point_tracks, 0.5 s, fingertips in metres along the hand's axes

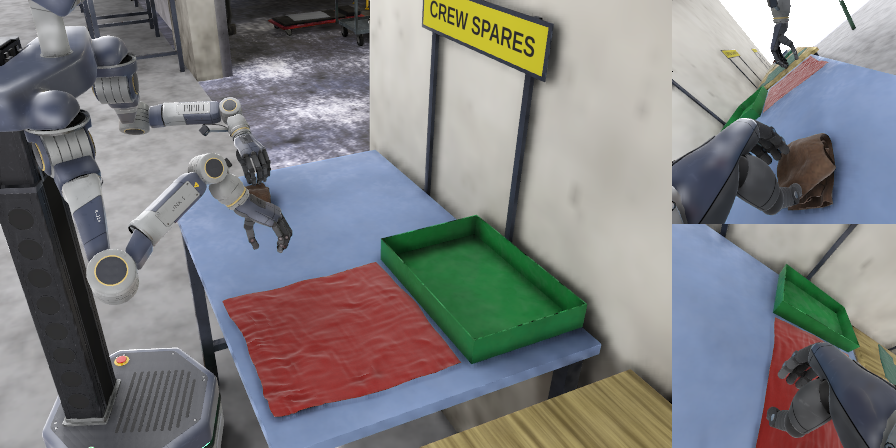R -160 45 1510, 2 86 51, 100 -6 7, 40, tips 15 19 124, 21 75 125, 4 75 125, -12 75 122, -28 77 109. L -249 -130 1919, 19 96 21, -42 -12 90, 42, tips 16 -18 124, 21 -75 125, 4 -75 125, -13 -75 121, -27 -77 109. Base. Camera 1724, -2 -86 -51
0: (262.7, 197.2, 1.449)
1: (253.8, 243.1, 1.508)
2: (279.7, 241.4, 1.512)
3 thumb: (0.015, 0.019, 0.124)
4 index: (0.021, 0.075, 0.125)
5 middle: (0.004, 0.075, 0.125)
6 ring: (-0.012, 0.075, 0.122)
7 little: (-0.028, 0.077, 0.109)
10: (242.5, 139.4, 1.893)
11: (248.2, 178.6, 1.947)
12: (254.5, 179.8, 1.891)
13 thumb: (0.016, -0.018, 0.124)
14 index: (0.021, -0.075, 0.125)
15 middle: (0.004, -0.075, 0.125)
16 ring: (-0.013, -0.075, 0.121)
17 little: (-0.027, -0.077, 0.109)
base: (0.000, 0.000, 0.000)

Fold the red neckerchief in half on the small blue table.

0: (262.1, 197.2, 1.448)
1: (253.1, 243.0, 1.508)
2: (279.3, 241.4, 1.511)
7 little: (-0.027, 0.077, 0.109)
10: (244.2, 127.5, 1.843)
11: (247.7, 166.3, 1.908)
12: (259.6, 168.2, 1.863)
14 index: (0.020, -0.076, 0.125)
16 ring: (-0.013, -0.076, 0.121)
